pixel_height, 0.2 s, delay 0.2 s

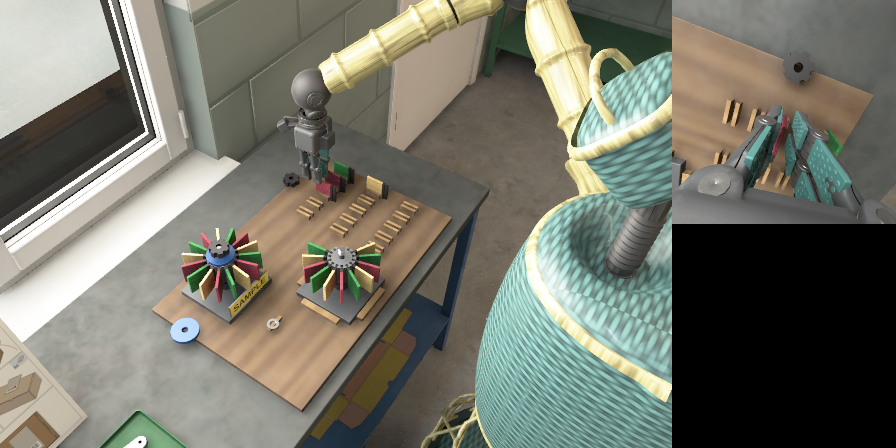R -49 964 1083, 1 100 -1, 52 1 85, 15. Camera 1046, 0 73 69, 100 0 0

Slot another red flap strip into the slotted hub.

R314170083501506500500
